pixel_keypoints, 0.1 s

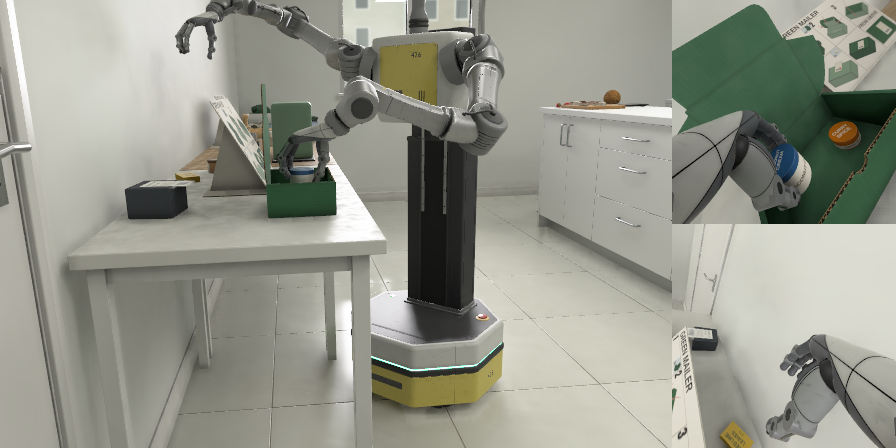R -446 -559 1818, -5 100 3, -73 -1 -69, 72, tips 11 7 134, 25 95 135, 7 95 135, -11 96 131. L -83 -116 1352, -21 93 30, 94 28 -22, 52, tips 13 -14 134, 25 -81 135, 6 -83 135, -11 -76 131. Base. Camera 1096, -3 -97 -24

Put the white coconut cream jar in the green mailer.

R364187500374247498351239502t500500500i500500500m500499500r500500500 L476374506477451507455441505t499472495i499517496m500509498r500500500 B500500500
